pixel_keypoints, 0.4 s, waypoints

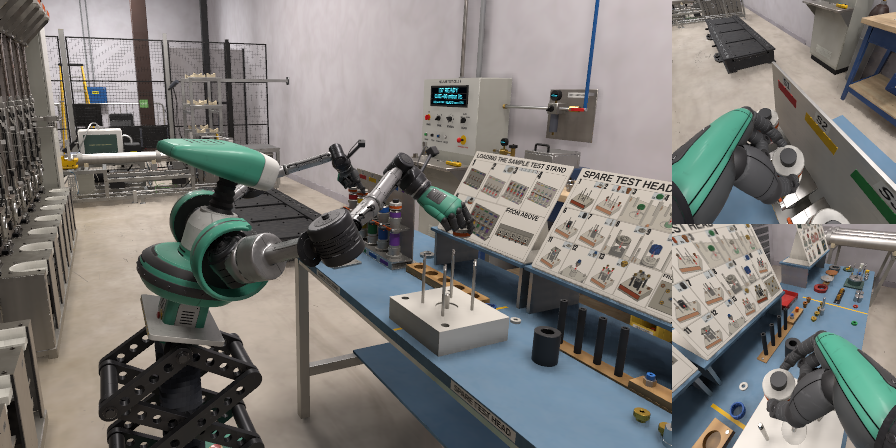R 318 10 1312, 48 71 52, 56 20 -80, 25, tips 14 18 124, 16 71 125, 6 46 63, -10 43 56, -22 42 51. L 102 -137 2047, 56 76 32, 23 23 -94, 23, tips 12 -20 124, 14 -71 125, 6 -45 62, -10 -43 56, -22 -42 51. Base. Camera 1407, 0 -97 -25

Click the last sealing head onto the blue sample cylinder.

R606452500619503495629506504t503518497i501482495m500500500r500500500l500500500 L508411500526449497522445503t500502500i500498500m500501501r500500500l501501501 B500500500
